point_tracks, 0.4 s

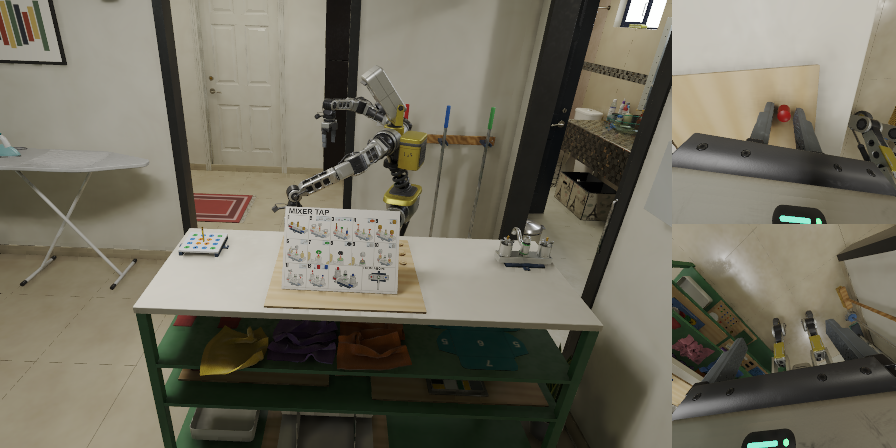R -40 -454 2424, -3 90 44, 39 -40 83, 110. L -182 60 1912, -3 90 44, 32 -41 86, 28. Base. Camera 927, 3 -90 -44
0: (328.3, 120.0, 2.371)
1: (323.0, 144.4, 2.370)
2: (332.4, 138.8, 2.478)
10: (293.3, 211.9, 1.859)
11: (295.7, 234.3, 1.933)
12: (291.3, 239.0, 1.891)
base: (0.000, 0.000, 0.000)

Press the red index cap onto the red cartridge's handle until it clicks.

10: (293.2, 211.6, 1.859)
11: (294.5, 235.5, 1.920)
12: (292.6, 237.5, 1.903)
